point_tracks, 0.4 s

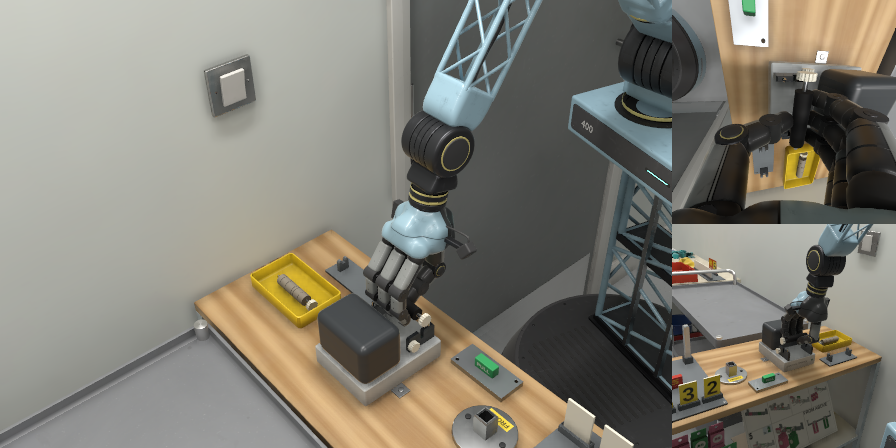R 123 120 1274, -10 87 49, -77 24 -59, 15, tips 0 0 168, 30 39 179, 0 39 179, -30 38 179. Camera 975, -7 -79 -61
0: (420.2, 233.2, 1.216)
1: (416.4, 292.2, 1.284)
2: (401.3, 298.5, 1.264)
3: (0.000, 0.000, 0.168)
4: (0.030, 0.039, 0.179)
5: (0.000, 0.039, 0.179)
6: (-0.030, 0.038, 0.179)

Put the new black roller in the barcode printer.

0: (420.1, 245.1, 1.233)
1: (414.1, 304.8, 1.296)
2: (405.5, 308.5, 1.284)
3: (0.000, 0.008, 0.163)
4: (0.030, 0.033, 0.178)
5: (0.000, 0.033, 0.178)
6: (-0.030, 0.032, 0.178)
